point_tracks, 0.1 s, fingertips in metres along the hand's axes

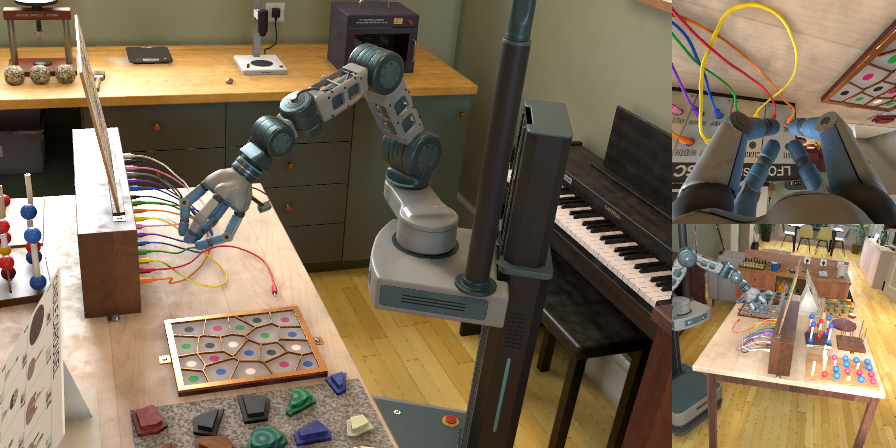R -292 24 1649, -63 78 2, -6 -3 -100, 23, tips 0 -21 157, 21 0 157, 0 21 157, -21 0 157. Base. Camera 925, 7 -89 -45
0: (229.2, 189.2, 1.647)
1: (195.1, 234.8, 1.670)
2: (190.2, 234.6, 1.627)
3 thumb: (0.000, -0.021, 0.157)
4 index: (0.021, 0.000, 0.157)
5 middle: (0.000, 0.021, 0.157)
6 ring: (-0.021, 0.000, 0.157)
base: (0.000, 0.000, 0.000)

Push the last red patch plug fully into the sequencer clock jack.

0: (235.1, 184.0, 1.656)
1: (204.3, 232.8, 1.673)
2: (202.4, 233.1, 1.629)
3 thumb: (0.000, -0.022, 0.157)
4 index: (0.022, 0.000, 0.157)
